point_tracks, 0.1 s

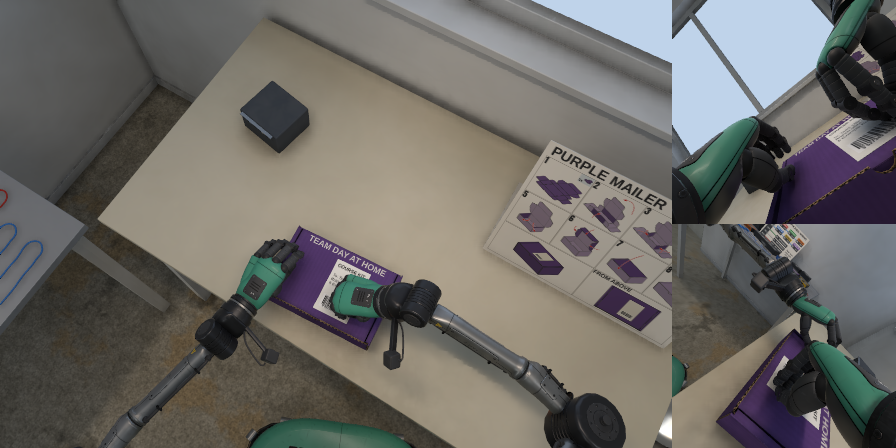R 20 177 1118, -10 32 94, -95 -30 1, 0, tips 14 37 122, 22 49 125, 4 48 125, -12 50 122, -28 53 109. L -86 76 1147, 43 -34 83, -38 77 51, 18, tips 15 -32 124, 21 -65 126, 4 -65 126, -13 -65 122, -28 -67 109. Base. Camera 1197, -1 -36 -93
0: (352.4, 300.4, 1.005)
1: (349.6, 313.3, 1.118)
2: (340.1, 310.3, 1.118)
3: (0.014, 0.037, 0.122)
4: (0.022, 0.049, 0.125)
5: (0.004, 0.048, 0.125)
6: (-0.012, 0.050, 0.122)
7: (-0.028, 0.053, 0.109)
10: (261.3, 285.3, 1.047)
11: (289.9, 266.7, 1.157)
12: (296.2, 253.1, 1.138)
13: (0.015, -0.032, 0.124)
14: (0.021, -0.065, 0.126)
15: (0.004, -0.065, 0.126)
16: (-0.013, -0.065, 0.122)
17: (-0.028, -0.067, 0.109)
base: (0.000, 0.000, 0.000)

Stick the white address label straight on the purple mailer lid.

0: (352.4, 300.4, 1.006)
1: (349.7, 313.3, 1.119)
2: (340.1, 310.3, 1.120)
3: (0.015, 0.041, 0.121)
4: (0.022, 0.046, 0.124)
5: (0.004, 0.048, 0.124)
10: (261.8, 285.1, 1.052)
11: (289.3, 269.0, 1.165)
12: (297.5, 251.2, 1.140)
13: (0.017, -0.020, 0.126)
16: (-0.013, -0.066, 0.122)
